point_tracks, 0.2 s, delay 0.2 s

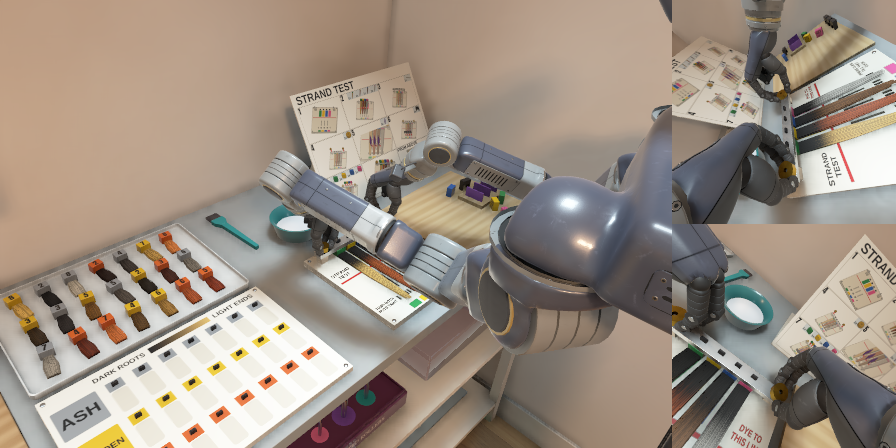R 104 -24 1181, -4 83 56, -73 -41 55, 17, tips 14 30 124, 25 63 125, 6 62 125, -10 41 57, -21 41 51. L -25 43 1075, -3 83 56, -48 47 -74, 17, tips 17 -29 125, 24 -60 125, 6 -62 126, -9 -41 57, -21 -41 52. Base. Camera 692, 3 -83 -56
0: (386.4, 165.1, 1.114)
1: (387.8, 215.8, 1.171)
2: (375.0, 209.3, 1.192)
3: (0.014, 0.030, 0.124)
4: (0.025, 0.063, 0.125)
5: (0.006, 0.062, 0.125)
6: (-0.010, 0.041, 0.057)
7: (-0.021, 0.041, 0.051)
10: (324.1, 193.5, 1.008)
11: (318.2, 248.6, 1.061)
12: (327.3, 239.5, 1.089)
13: (0.017, -0.029, 0.125)
14: (0.024, -0.060, 0.125)
15: (0.006, -0.062, 0.126)
16: (-0.009, -0.041, 0.057)
17: (-0.021, -0.041, 0.052)
base: (0.000, 0.000, 0.000)

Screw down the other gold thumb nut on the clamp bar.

0: (385.8, 165.1, 1.114)
1: (382.4, 215.3, 1.172)
2: (379.6, 210.0, 1.190)
3: (0.019, 0.050, 0.117)
4: (0.022, 0.053, 0.122)
5: (0.006, 0.055, 0.122)
6: (-0.011, 0.042, 0.056)
10: (322.6, 193.7, 1.007)
11: (316.8, 245.3, 1.070)
12: (326.5, 242.7, 1.079)
13: (0.016, -0.050, 0.118)
14: (0.022, -0.051, 0.122)
15: (0.005, -0.053, 0.122)
16: (-0.010, -0.042, 0.056)
